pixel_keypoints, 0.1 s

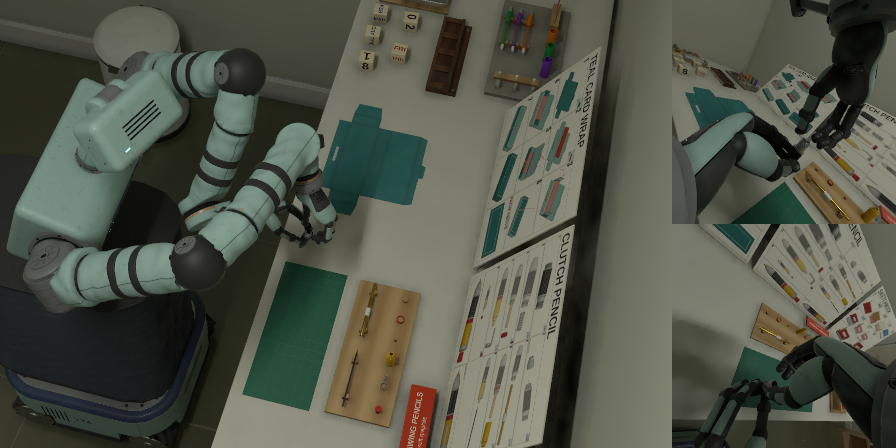R -45 7 1910, -30 48 82, 69 70 -16, 21, tips 12 22 105, 17 57 104, 3 56 105. L -63 23 1946, 74 66 -9, -63 65 -43, 10, tips 11 -27 105, 17 -50 105, 3 -50 106. Base. Camera 1777, 2 -53 -84

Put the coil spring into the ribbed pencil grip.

R494457500467491500484518500t500499500i501500501m500500500 L421455500464521501470510499t502478491i500512495m501509496 B500500500
